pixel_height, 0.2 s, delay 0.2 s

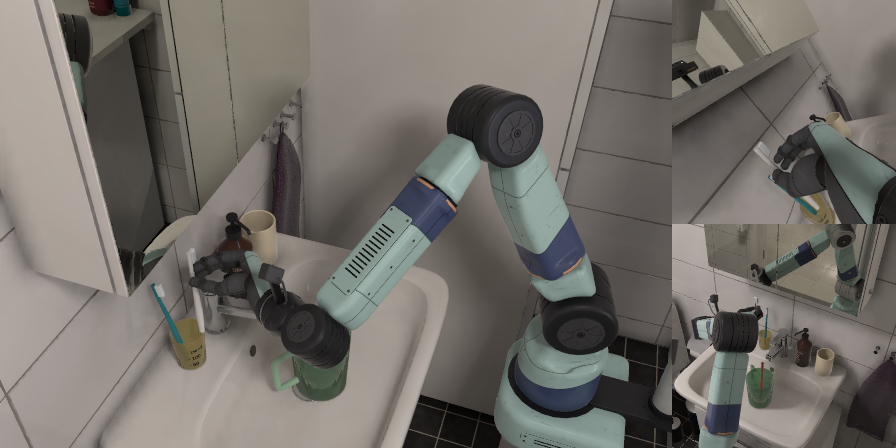R -208 780 810, -95 25 18, 16 -8 98, 5, tips 16 36 124, 24 57 125, 7 55 126, -10 43 56, -22 41 51. Camera 1015, 0 64 77, 100 0 0

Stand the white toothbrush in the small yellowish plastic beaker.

R186277225501500501495t501515495i499494498m499492496r500499500l500500500
